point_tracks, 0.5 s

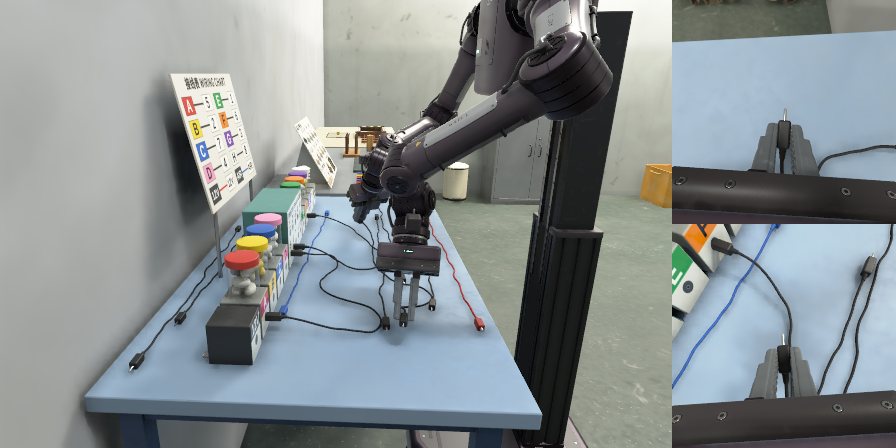R 69 -23 1330, -23 64 73, 91 -14 40, 13. L 120 157 798, -12 96 -24, -97 -6 22, 13. Base. Camera 462, 0 -95 -31
0: (370.2, 186.6, 1.242)
1: (353.6, 216.0, 1.324)
2: (363.5, 214.5, 1.337)
10: (408.6, 245.7, 0.827)
11: (393.8, 311.4, 0.802)
12: (412.7, 313.4, 0.794)
base: (0.000, 0.000, 0.000)

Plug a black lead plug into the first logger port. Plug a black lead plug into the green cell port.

0: (364.0, 181.1, 1.264)
1: (344.9, 211.3, 1.335)
2: (349.8, 210.0, 1.347)
10: (391.0, 224.1, 0.900)
11: (368.9, 281.0, 0.886)
12: (377.9, 283.6, 0.875)
